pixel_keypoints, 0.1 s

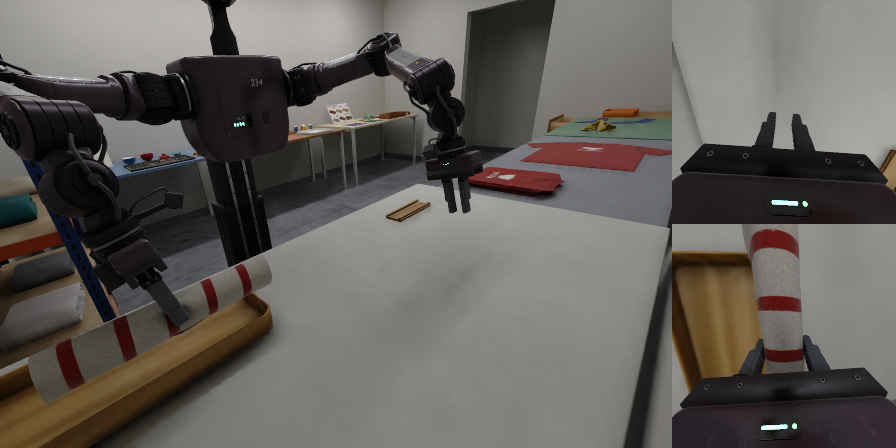R -246 132 461, 39 85 35, 64 2 -77, 50. L 286 -39 704, 24 95 22, -62 -3 79, 23. Base. Camera 1273, -8 -91 -40

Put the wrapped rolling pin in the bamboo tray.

R248541468299632467305649483 L613397501613474500630473500 B500500500
